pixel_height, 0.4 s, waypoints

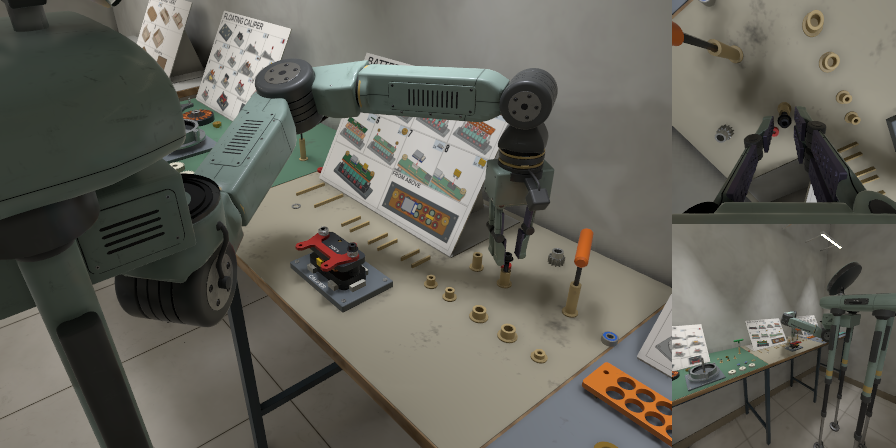R 250 500 728, 0 100 0, -100 0 -8, 26. Base. Camera 572, -3 52 86, 100 5 0

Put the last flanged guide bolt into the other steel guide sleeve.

R508247072500501500474 B500500500
